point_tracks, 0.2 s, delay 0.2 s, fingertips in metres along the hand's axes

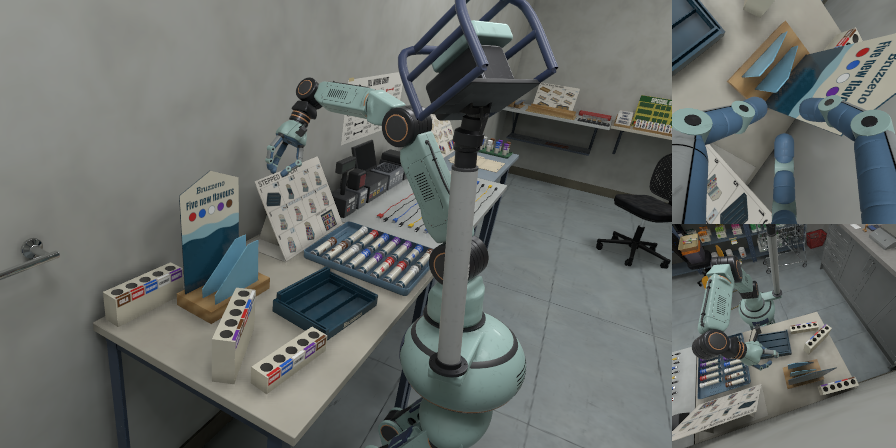R -176 -162 1436, -41 91 -9, -91 -40 14, 31, tips 0 -24 147, 20 12 146, -20 12 146. Base. Camera 853, 11 -90 -41
0: (292.5, 131.8, 1.447)
1: (283.0, 171.3, 1.432)
2: (267.7, 164.6, 1.439)
3 thumb: (0.000, -0.024, 0.147)
4 index: (0.020, 0.012, 0.146)
5 middle: (-0.020, 0.012, 0.146)
base: (0.000, 0.000, 0.000)

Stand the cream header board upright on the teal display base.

0: (265.1, 127.1, 1.410)
1: (249.1, 165.1, 1.385)
2: (235.2, 157.4, 1.405)
3 thumb: (0.000, -0.025, 0.147)
4 index: (0.021, 0.013, 0.147)
5 middle: (-0.021, 0.013, 0.147)
